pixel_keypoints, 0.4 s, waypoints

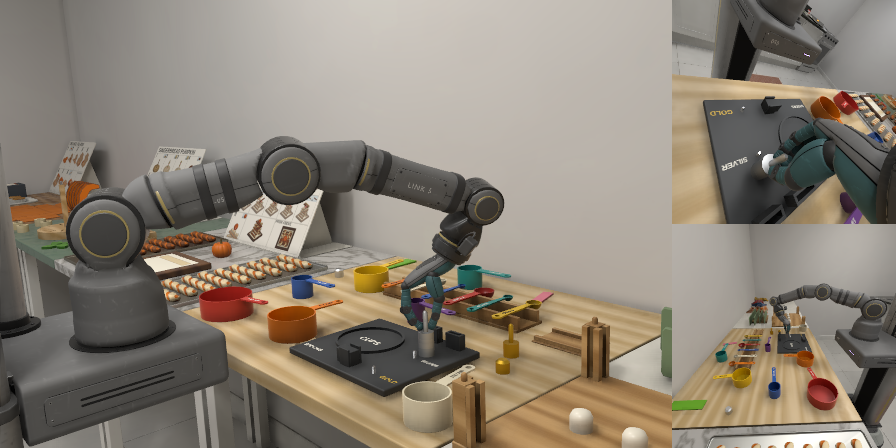R 145 162 1122, 12 99 1, -92 10 38, 7, tips 13 29 104, 17 48 104, 4 50 105. Base. Camera 444, -6 -98 -19

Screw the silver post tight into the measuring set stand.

R579539500601647497575649503t500489500i500513501m500510500 B500500500
